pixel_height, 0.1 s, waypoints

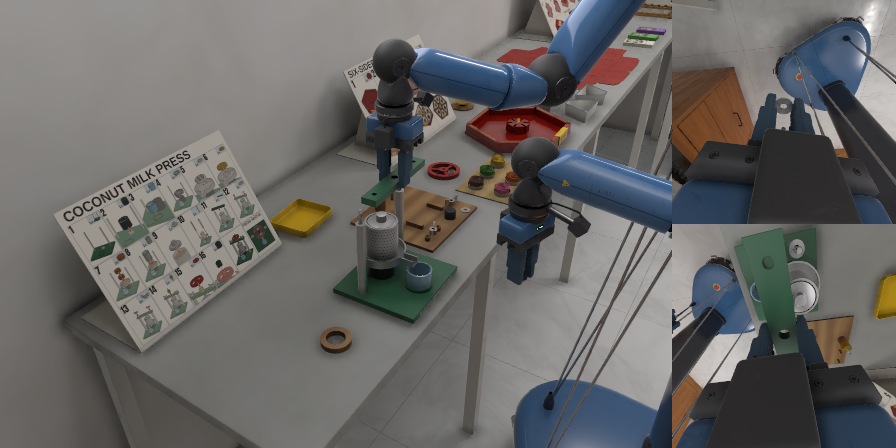R 82 535 1002, 0 100 0, -83 0 56, 32. L 296 662 854, 0 100 0, 79 0 61, 21. Base. Camera 788, -3 54 84, 100 6 0

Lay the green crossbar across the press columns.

R394177252499500501487 L520271127499500500490 B500500500
